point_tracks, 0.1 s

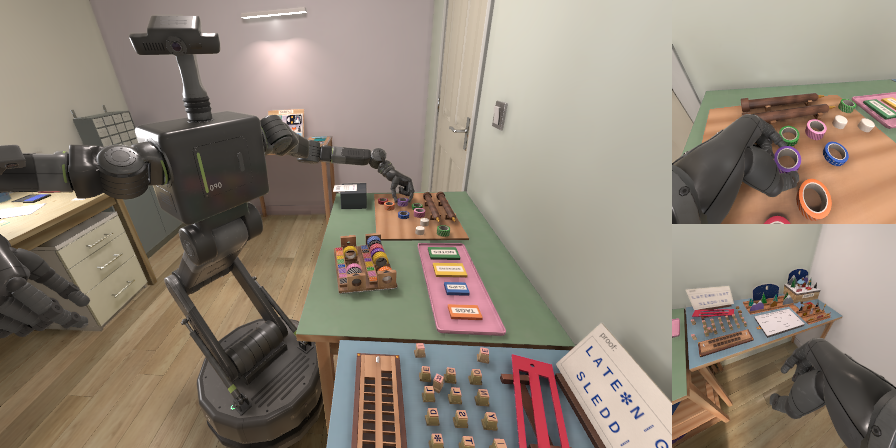R -342 112 399, 44 64 63, 57 35 -74, 21, tips 15 21 125, 15 71 125, 6 43 75, -10 40 66, -21 39 60. L 280 -103 1259, -2 97 -23, -99 1 13, 23, tips 15 -19 124, 15 -72 125, 6 -43 68, -9 -40 60, -21 -39 54. Base. Camera 547, -6 -88 -46
0: (-33.9, 256.8, 0.323)
1: (77.5, 299.7, 0.415)
2: (75.4, 317.0, 0.384)
3: (0.015, 0.021, 0.125)
4: (0.015, 0.071, 0.125)
5: (0.006, 0.043, 0.075)
6: (-0.010, 0.040, 0.066)
7: (-0.021, 0.039, 0.060)
10: (401.4, 171.5, 1.287)
11: (396.9, 198.5, 1.262)
12: (407.5, 198.3, 1.256)
13: (0.015, -0.019, 0.124)
14: (0.015, -0.072, 0.125)
15: (0.006, -0.043, 0.068)
16: (-0.009, -0.040, 0.060)
17: (-0.021, -0.039, 0.054)
base: (0.000, 0.000, 0.000)

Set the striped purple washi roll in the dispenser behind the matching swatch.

0: (-34.1, 256.9, 0.323)
1: (77.3, 299.8, 0.414)
2: (75.3, 317.0, 0.384)
3: (0.014, 0.022, 0.125)
4: (0.016, 0.071, 0.125)
10: (400.8, 164.5, 1.258)
11: (398.0, 192.2, 1.235)
12: (405.2, 192.1, 1.232)
13: (0.016, -0.036, 0.121)
14: (0.016, -0.056, 0.121)
15: (0.006, -0.043, 0.065)
16: (-0.009, -0.041, 0.057)
17: (-0.021, -0.040, 0.052)
